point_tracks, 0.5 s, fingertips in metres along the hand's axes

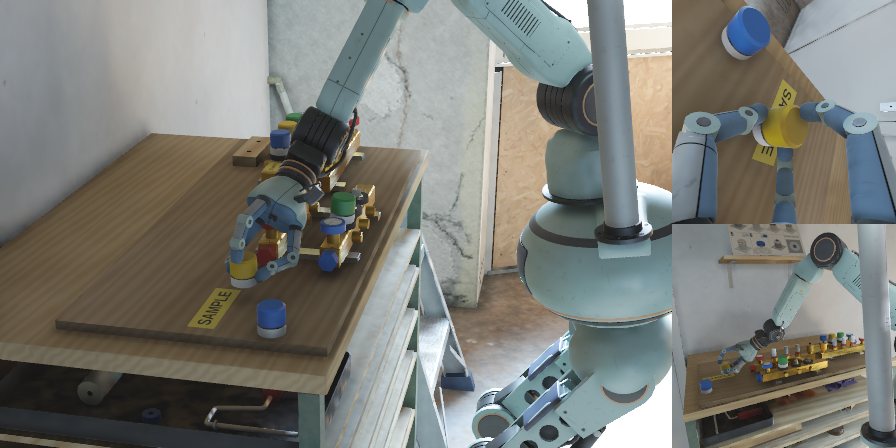R -133 60 1547, -43 79 -44, -89 -46 5, 37, tips 0 -26 145, 23 12 145, -23 15 146. Base. Camera 700, 0 -93 -37
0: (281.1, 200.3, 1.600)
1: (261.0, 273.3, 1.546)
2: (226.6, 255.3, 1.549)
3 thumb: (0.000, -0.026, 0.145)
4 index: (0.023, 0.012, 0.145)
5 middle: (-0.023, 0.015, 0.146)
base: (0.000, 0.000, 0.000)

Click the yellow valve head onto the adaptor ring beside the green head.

0: (314.0, 140.6, 1.657)
1: (294.4, 207.4, 1.602)
2: (269.4, 195.0, 1.602)
3 thumb: (0.000, 0.003, 0.130)
4 index: (-0.012, -0.006, 0.121)
5 middle: (0.011, -0.007, 0.121)
